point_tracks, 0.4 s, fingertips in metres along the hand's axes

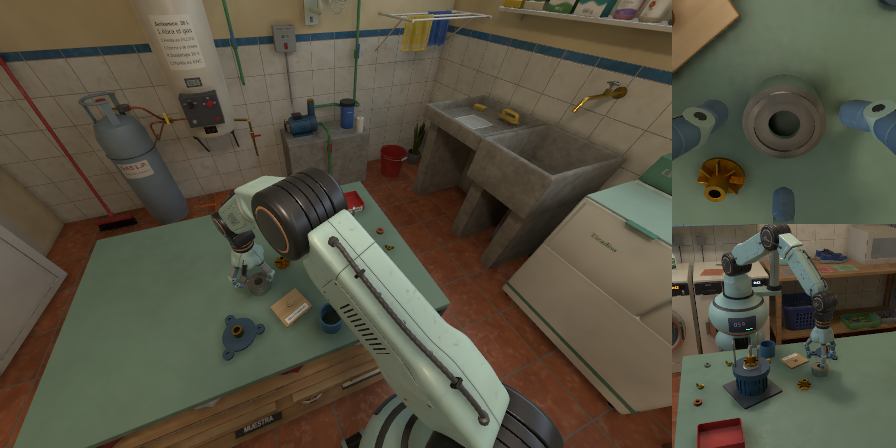R -258 165 796, 0 70 71, -93 -25 25, 85, tips 0 -51 147, 44 25 146, -44 25 147. Base. Camera 1573, 0 -70 -71
0: (245.3, 251.1, 0.711)
1: (269.1, 279.4, 0.783)
2: (241.3, 269.5, 0.809)
3 thumb: (0.000, -0.051, 0.147)
4 index: (0.044, 0.025, 0.146)
5 middle: (-0.044, 0.025, 0.147)
base: (0.000, 0.000, 0.000)

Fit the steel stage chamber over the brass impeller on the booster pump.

0: (247.8, 257.3, 0.733)
1: (270.8, 284.3, 0.805)
2: (243.5, 274.5, 0.831)
4 index: (0.044, 0.025, 0.147)
